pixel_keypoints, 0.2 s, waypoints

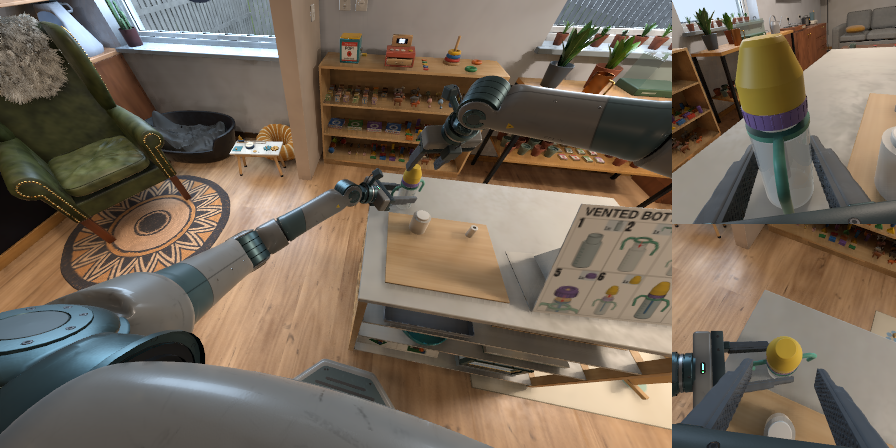R 261 -176 670, -4 18 98, 100 -7 6, 75. L 261 -112 820, 87 -6 49, 38 72 -58, 59. Base. Camera 621, 0 -63 -78

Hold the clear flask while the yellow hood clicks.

R616373422576410436609408437 L545453500575462504565444496 B500500500
